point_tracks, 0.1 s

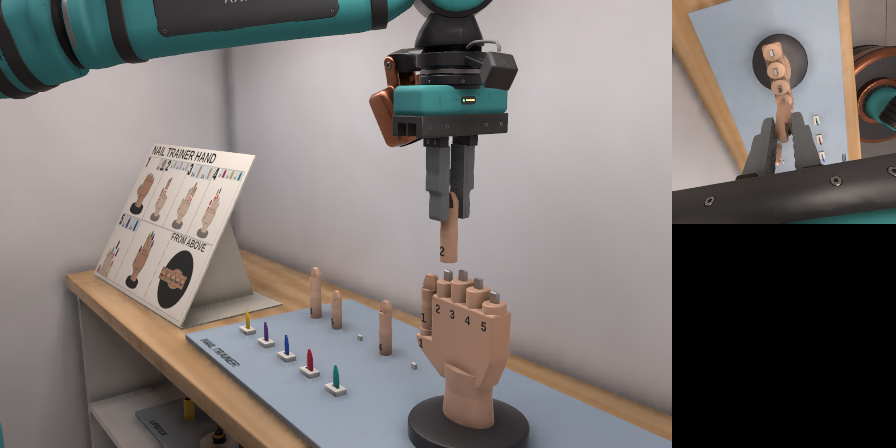R 115 -17 677, 1 98 19, -85 11 -52, 17. Camera 363, -2 -98 -19
0: (450.7, 85.3, 0.655)
1: (462.0, 204.3, 0.687)
2: (434.5, 208.0, 0.668)

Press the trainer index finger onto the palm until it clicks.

0: (450.3, 96.9, 0.657)
1: (455.8, 215.8, 0.685)
2: (440.8, 218.0, 0.674)
